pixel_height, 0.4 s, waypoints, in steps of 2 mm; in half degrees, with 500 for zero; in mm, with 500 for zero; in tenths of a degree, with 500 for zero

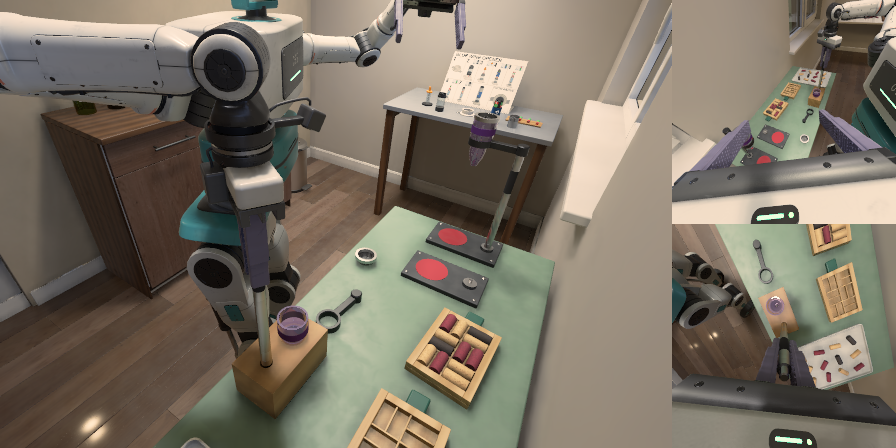R -91 328 358, 0 100 0, 43 0 -90, 17. L 217 106 906, -6 56 -83, -100 -4 4, 128. Base. Camera 1390, 3 57 82, 100 -5 0

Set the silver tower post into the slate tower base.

R254259540500500500492 B500500500
